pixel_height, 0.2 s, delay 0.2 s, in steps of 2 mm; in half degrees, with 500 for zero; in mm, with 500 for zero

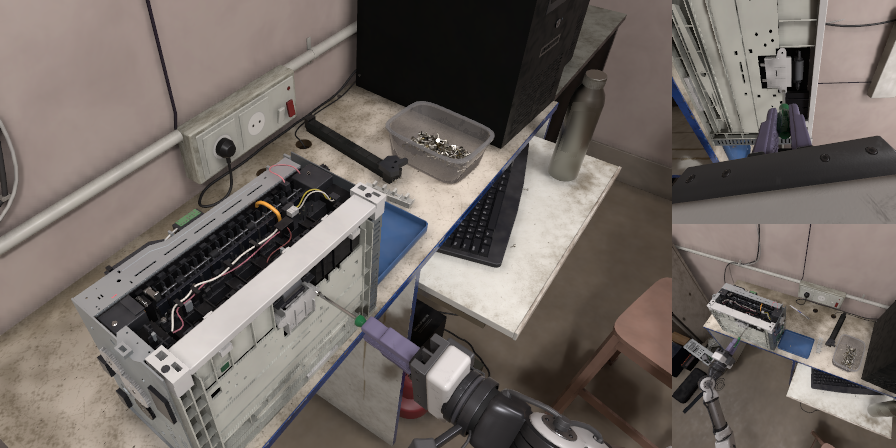R 42 575 396, -74 0 67, -14 -98 -15, 15. Camera 1521, -1 70 71, 100 1 0

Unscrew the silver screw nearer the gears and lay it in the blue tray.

R375332473500499500485
